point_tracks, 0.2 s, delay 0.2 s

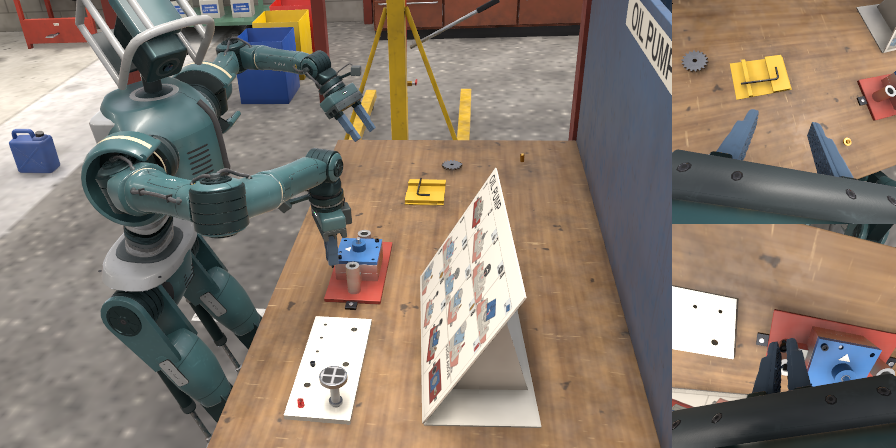R -8 68 1422, 8 86 50, -24 -47 85, 9. L 70 -240 1788, 58 81 5, -57 46 -68, 59. Base. Camera 1743, -8 -86 -51
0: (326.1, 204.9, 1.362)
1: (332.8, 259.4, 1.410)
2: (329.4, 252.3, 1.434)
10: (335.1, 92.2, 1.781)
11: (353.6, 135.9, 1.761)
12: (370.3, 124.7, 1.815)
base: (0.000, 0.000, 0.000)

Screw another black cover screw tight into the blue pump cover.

0: (334.9, 174.8, 1.435)
1: (342.4, 225.9, 1.489)
2: (336.4, 222.8, 1.503)
10: (335.1, 92.2, 1.781)
11: (353.6, 135.9, 1.761)
12: (370.4, 124.7, 1.815)
